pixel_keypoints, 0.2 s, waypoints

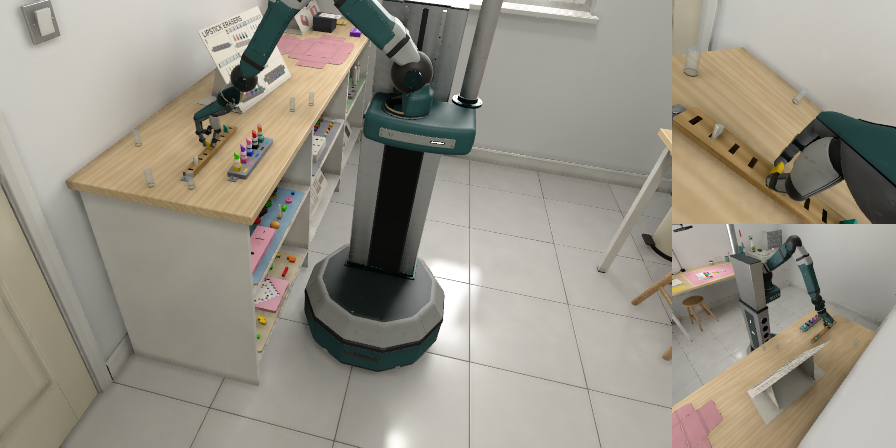R -390 -249 1388, -9 85 52, -97 -19 14, 3, tips 15 33 124, 16 58 126, 7 44 73. Base. Camera 1526, 6 -78 -62

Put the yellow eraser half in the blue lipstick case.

R370312493374370493370370492t500507498i500494498m500500497 B501500500
